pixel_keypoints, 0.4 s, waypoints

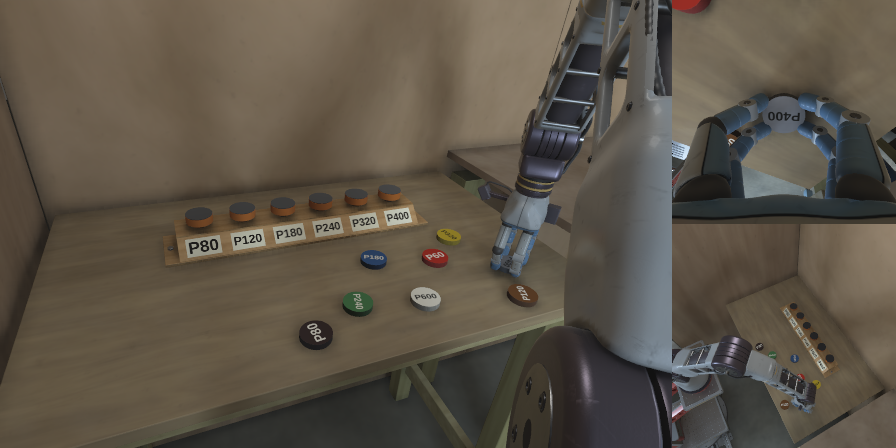R 334 71 817, -6 86 50, 57 -38 73, 31, tips 19 -24 146, 18 24 145, -18 24 145, -18 -23 145. Camera 465, 6 -86 -50

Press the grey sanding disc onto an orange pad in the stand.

R689448479667540488673528474t500521491i500471487m500470487r500530487
